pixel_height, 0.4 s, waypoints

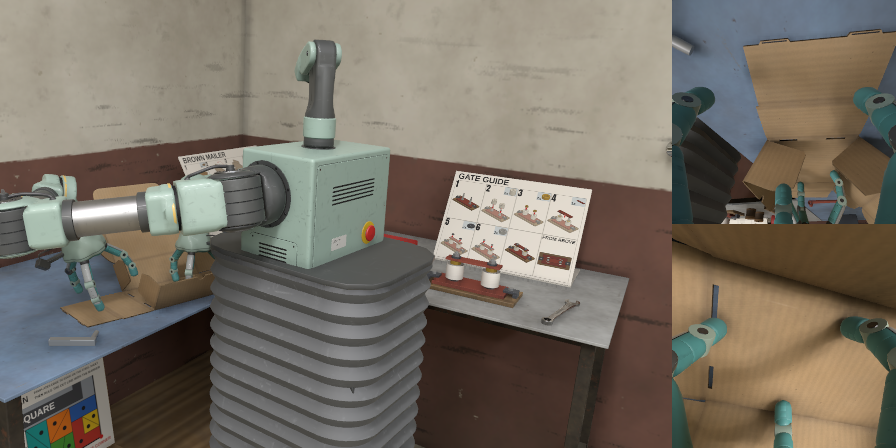R -334 574 1520, -1 100 0, -85 -1 -52, 108, tips 0 -62 146, 55 30 146, -53 30 146. L -491 520 1313, 29 93 22, -92 20 35, 130, tips 0 73 147, 63 -36 147, -63 -37 147. Base. Camera 590, 1 25 97, 100 -6 0

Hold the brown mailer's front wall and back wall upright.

R194287000500500499502t500499500i500501501m499501501 L118269092534501460501t500500500i500500500m500499500 B500500500
